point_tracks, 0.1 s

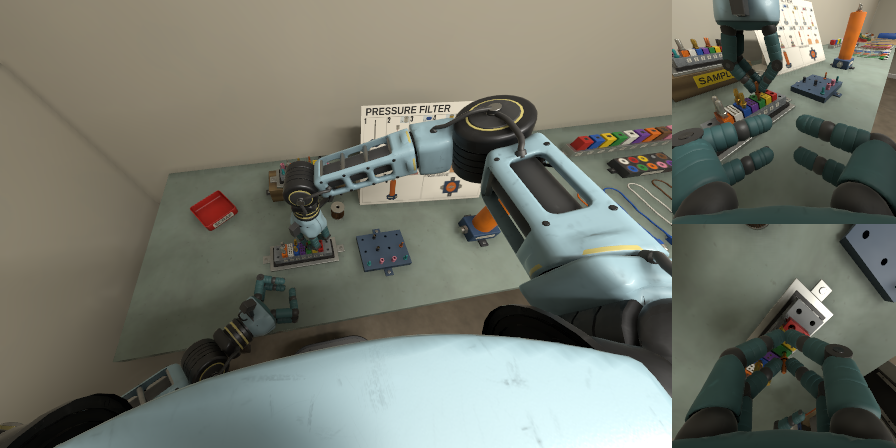R -66 42 613, 0 53 85, 77 54 -33, 0, tips 19 -6 130, 19 8 130, -19 9 131, -19 -9 132. L -108 150 552, 63 -52 57, 76 55 -34, 20, tips 19 18 109, 19 -18 109, -19 -18 109, -19 18 109. Base. Head -11 58. Camera 624, 0 -53 -85
0: (306.3, 213.6, 0.511)
1: (308.3, 236.2, 0.616)
2: (313.7, 240.3, 0.610)
3: (0.019, -0.006, 0.130)
4: (0.019, 0.008, 0.130)
5: (-0.019, 0.009, 0.131)
6: (-0.019, -0.009, 0.132)
10: (249.6, 321.7, 0.483)
11: (296.8, 289.3, 0.545)
12: (285.6, 278.9, 0.559)
13: (0.019, 0.018, 0.109)
14: (0.019, -0.018, 0.109)
15: (-0.019, -0.018, 0.109)
16: (-0.019, 0.018, 0.109)
base: (0.000, 0.000, 0.000)
head: (-0.190, 1.016)

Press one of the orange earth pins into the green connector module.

0: (306.3, 212.6, 0.495)
1: (308.3, 236.0, 0.600)
2: (313.9, 240.2, 0.594)
3: (0.019, -0.005, 0.130)
4: (0.019, 0.004, 0.129)
5: (-0.019, 0.002, 0.129)
6: (-0.019, -0.002, 0.129)
10: (249.6, 321.8, 0.483)
11: (296.8, 289.4, 0.545)
12: (285.6, 279.0, 0.558)
16: (-0.019, 0.018, 0.108)
